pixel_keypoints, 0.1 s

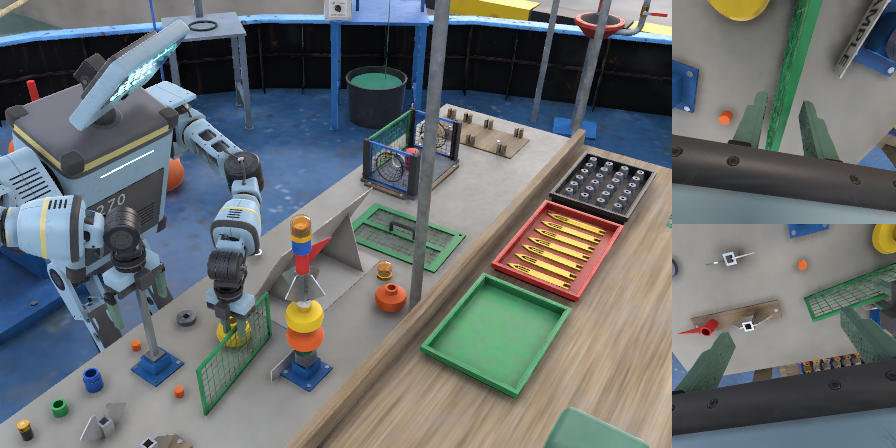R -422 180 1399, 0 81 58, 58 -48 66, 110. L -253 267 1611, 0 82 58, 89 26 -37, 34. Base. Camera 1300, 0 -82 -58

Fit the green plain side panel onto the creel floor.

R295558500 L394604500401660504395655496
